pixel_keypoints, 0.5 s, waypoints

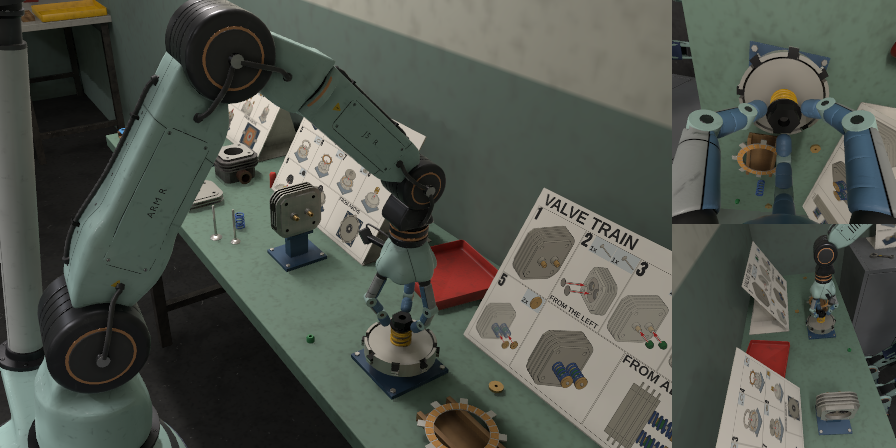R 110 151 1061, 0 86 50, 97 -11 20, 41, tips 0 -28 146, 25 14 147, -25 14 147. Base. Camera 769, 1 -87 -50

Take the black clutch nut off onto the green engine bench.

R569544500550622525581649474t500500500i501500500m500501500
